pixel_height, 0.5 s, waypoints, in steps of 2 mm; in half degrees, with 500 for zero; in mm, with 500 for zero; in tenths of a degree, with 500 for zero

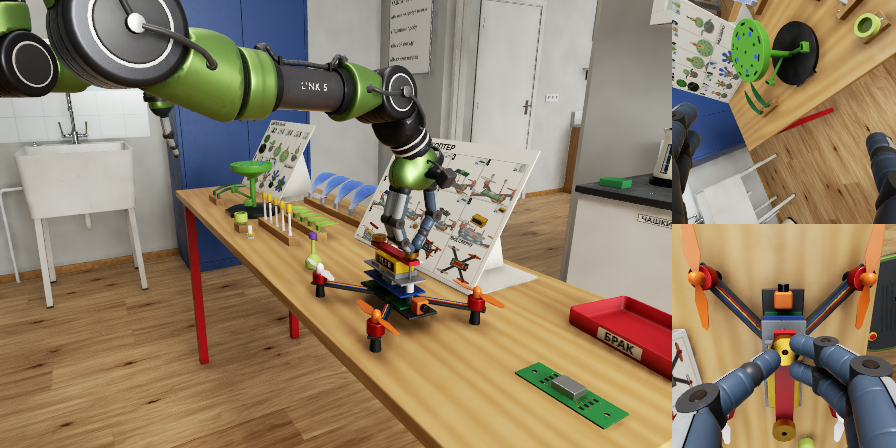R 120 227 692, -2 100 -1, -86 -2 -51, 6, tips 0 -11 146, 12 13 147, -12 11 147. L -390 83 1200, 21 70 68, -21 72 -66, 126, tips 0 75 145, 12 -74 147, -12 -74 147. Base. Camera 1148, 0 27 96, 100 1 0

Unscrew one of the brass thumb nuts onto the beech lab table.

R411237463500567500499t500500500i500497499m500501500 L185128532 B500500500
